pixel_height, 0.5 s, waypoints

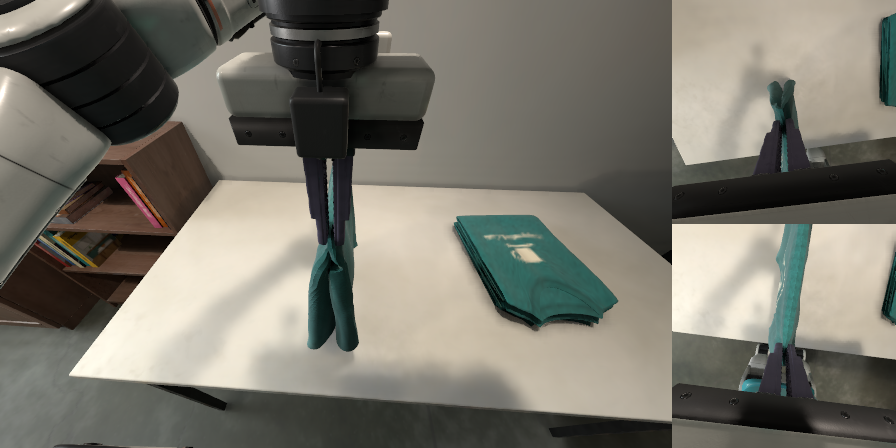R -5 190 182, 1 100 5, 100 0 -7, 7. L 9 192 393, 0 100 -5, 100 0 -7, 9. Base. Camera 573, 0 70 71, 100 0 0

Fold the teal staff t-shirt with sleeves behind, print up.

R337232383501492499501 L336148383501493500499 B500500500
